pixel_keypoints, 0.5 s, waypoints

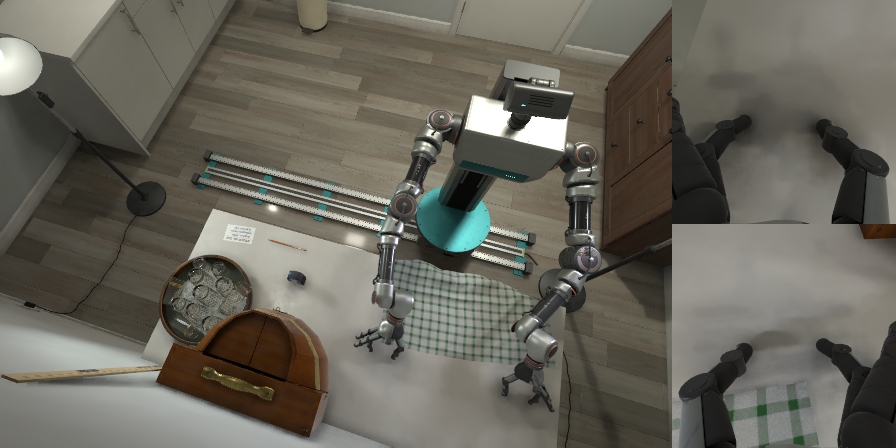R 175 479 1394, -23 89 39, -95 -29 9, 70, tips 0 -44 145, 23 102 129, 0 43 147, -23 103 129. L 647 612 1321, -16 91 37, -95 -25 21, 70, tips 0 45 145, 23 -102 129, 0 -43 146, -23 -102 129. Base. Camera 2272, -3 -40 -92

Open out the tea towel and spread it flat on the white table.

R556648494559692494533679494t500494500i500500500m500505500r500500500 L694714493667745496697760493t500507499i500501501m500495500r500501501 B500501500
